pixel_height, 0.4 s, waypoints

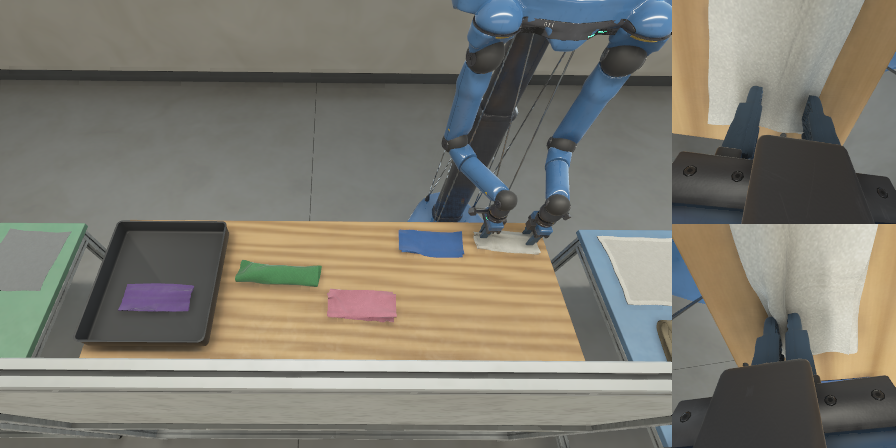R 609 1263 764, 0 100 0, -1 0 -100, 9. L 784 1259 745, 0 100 0, 1 0 100, 40. Base. Camera 1278, 1 84 54, 100 -1 0

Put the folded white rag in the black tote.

R482233012501500500497 L529235030500500500504
